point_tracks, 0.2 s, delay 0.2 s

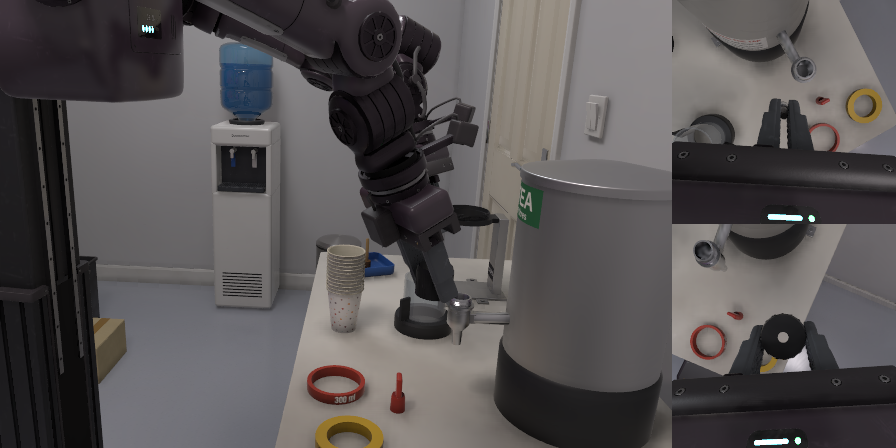R 109 64 640, 36 84 41, 42 25 -87, 40. L 151 2 845, 29 96 2, -61 20 -77, 6. Base. Camera 475, 3 -96 -26
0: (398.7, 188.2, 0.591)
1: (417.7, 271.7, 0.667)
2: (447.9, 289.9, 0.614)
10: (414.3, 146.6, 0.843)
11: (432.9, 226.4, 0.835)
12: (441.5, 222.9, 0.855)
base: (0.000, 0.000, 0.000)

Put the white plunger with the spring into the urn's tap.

0: (398.6, 188.1, 0.591)
1: (420.0, 273.0, 0.662)
2: (445.3, 288.2, 0.619)
10: (419.2, 143.8, 0.809)
11: (438.9, 226.7, 0.801)
12: (446.1, 224.1, 0.816)
